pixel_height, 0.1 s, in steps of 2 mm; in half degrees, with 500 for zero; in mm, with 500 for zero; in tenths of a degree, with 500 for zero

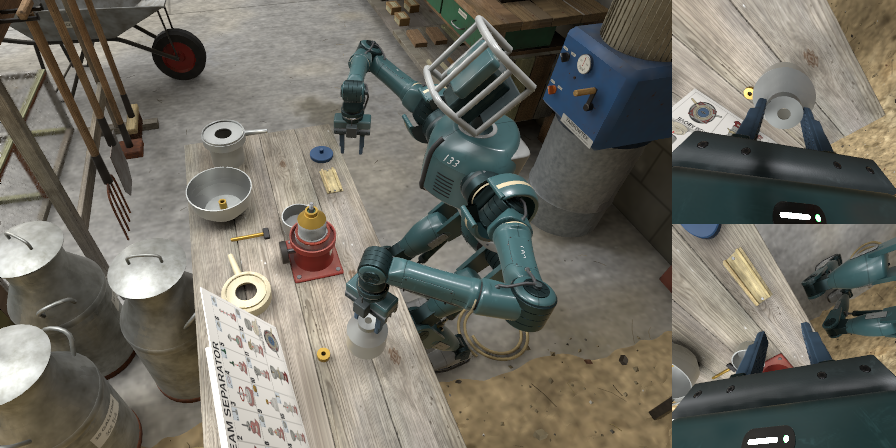R 57 927 1176, 1 100 -1, 100 -1 -9, 48. L 82 942 561, -1 100 -1, 76 0 -65, 48. Base. Camera 1854, 1 74 68, 100 -1 0

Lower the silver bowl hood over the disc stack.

R351148463 L362294470501502500486 B500500500
